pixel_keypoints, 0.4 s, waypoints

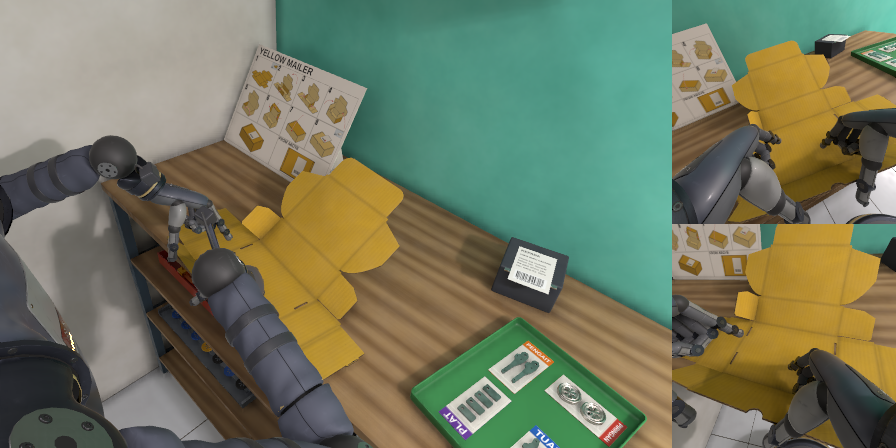R -212 129 859, -60 41 69, 73 -7 68, 67, tips 10 -8 124, 12 103 124, 6 44 75, -10 41 67, -22 39 59. L -260 40 883, 14 94 32, -75 31 -59, 72, tips 15 12 123, 15 -106 124, 6 -44 74, -10 -40 66, -21 -39 60. Base. Camera 1501, 6 -79 -61

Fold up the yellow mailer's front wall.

R414546512366604499410592504t505496499i503503500m500500500r500500500l500500500 L325420516334521526378484507t500500500i500500500m500500500r500500499l500500499 B500500500
